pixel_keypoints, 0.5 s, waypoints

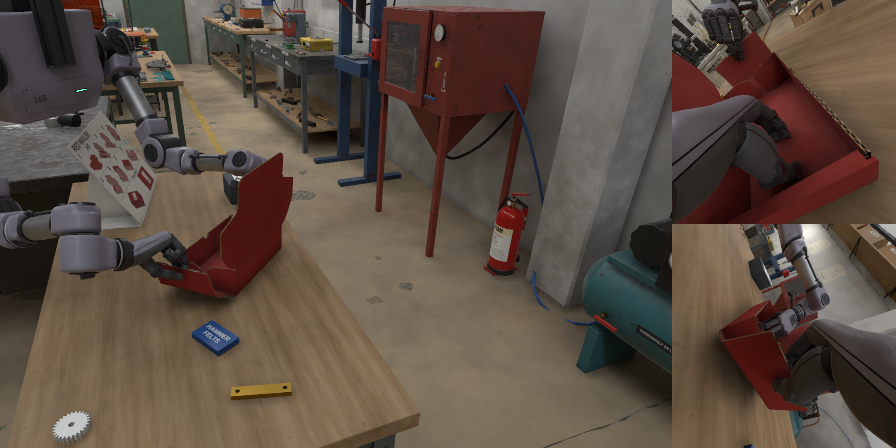R -343 103 1035, 60 61 52, 19 -74 65, 0, tips 15 32 123, 20 45 124, 5 45 122, -11 40 60, -27 37 55. L -260 70 1291, -1 90 44, 33 -41 85, 39, tips 19 -19 123, 23 -72 125, 5 -75 125, -11 -40 64, -27 -37 59. Base. Camera 1447, 1 -89 -45

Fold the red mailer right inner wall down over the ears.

R323476552357538534361530536t503524492i499487494m500489495r500501497l500501497 L401484508410536509398551503t496500501i500497501m500500500r500500499l500500500
